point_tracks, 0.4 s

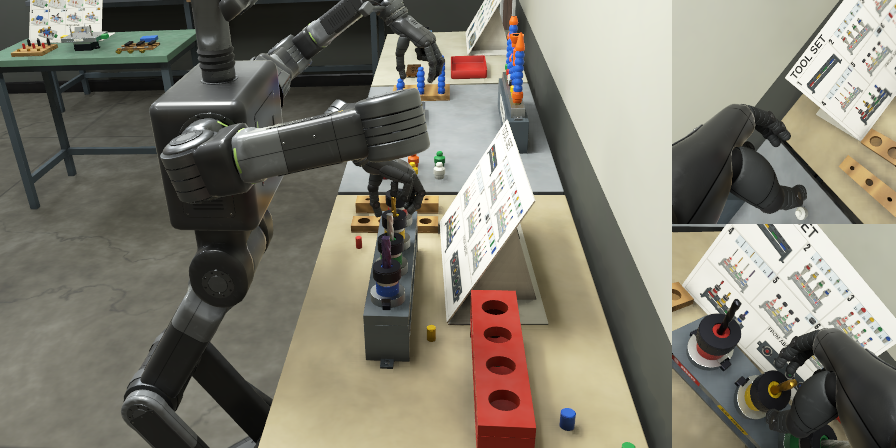R 118 -33 1448, 7 88 47, 99 -13 11, 49, tips 10 13 124, 26 75 126, 6 78 126, -10 43 56, -22 41 51. L 194 -356 1717, 7 88 46, -88 -17 44, 57, tips 15 -11 124, 24 -83 126, 6 -83 125, -10 -40 66, -22 -40 59. Base. Camera 832, -7 -88 -46
0: (391.9, 151.2, 1.392)
1: (377.0, 208.7, 1.445)
2: (410.3, 204.3, 1.452)
3: (0.010, 0.013, 0.124)
4: (0.026, 0.075, 0.126)
5: (0.006, 0.078, 0.126)
6: (-0.010, 0.043, 0.056)
7: (-0.022, 0.041, 0.051)
10: (415.7, 23.0, 1.661)
11: (401.6, 72.7, 1.734)
12: (431.5, 75.1, 1.700)
13: (0.015, -0.011, 0.124)
14: (0.024, -0.083, 0.126)
15: (0.006, -0.083, 0.125)
16: (-0.010, -0.040, 0.066)
17: (-0.022, -0.040, 0.059)
base: (0.000, 0.000, 0.000)

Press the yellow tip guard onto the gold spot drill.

0: (398.3, 130.5, 1.357)
1: (380.7, 191.2, 1.406)
2: (418.5, 184.9, 1.421)
3: (0.014, 0.010, 0.124)
4: (0.025, 0.082, 0.126)
5: (0.006, 0.083, 0.126)
6: (-0.010, 0.040, 0.064)
7: (-0.021, 0.039, 0.058)
10: (415.7, 23.1, 1.662)
11: (401.5, 72.7, 1.734)
12: (431.5, 75.1, 1.700)
